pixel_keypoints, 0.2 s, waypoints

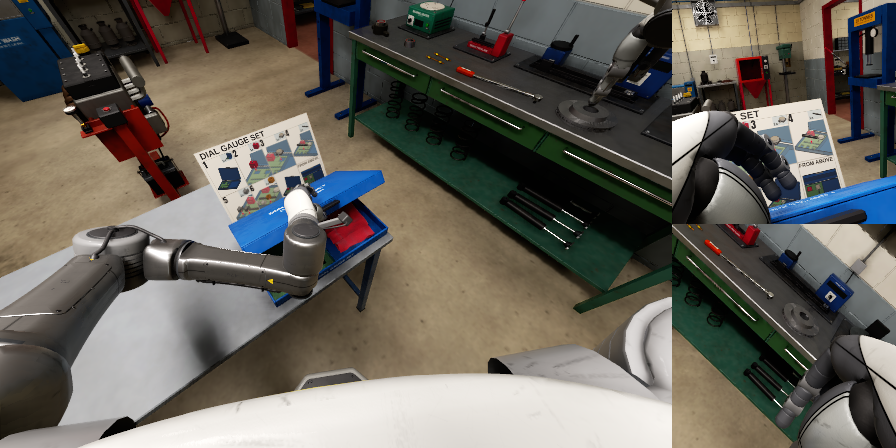R 508 -253 489, 0 59 81, 67 -60 44, 11, tips 15 31 134, 17 70 136, 7 47 80, -11 43 71. L -50 -51 671, 27 2 96, 56 81 -17, 43, tips 14 -21 135, 26 -80 135, 7 -80 136, -11 -43 72. Base. Head -8 54. Camera 1579, 0 -59 -81

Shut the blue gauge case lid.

R824187500758307502761300497t500500500i500500500m500499500r500500500 L473495528493505529482480520t500499499i500500500m500500500r500500500 B500500500 E499500
